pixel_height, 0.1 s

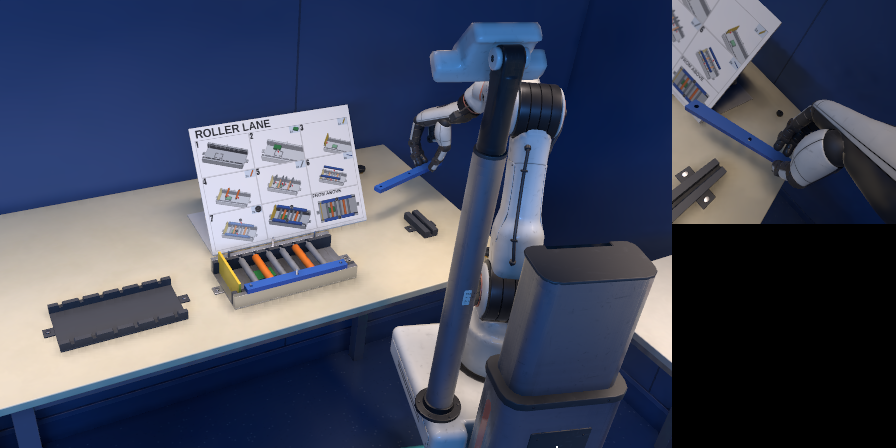R 308 933 1747, -3 100 -1, -70 -1 71, 16, tips 21 47 176, 34 84 178, 9 84 177, -15 61 79, -31 59 72. Base. Camera 1054, 4 55 84, 100 -7 0

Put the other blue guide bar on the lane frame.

R419168125497504499485t503522493i498489496m499491496r500501500l501500500 B500500500
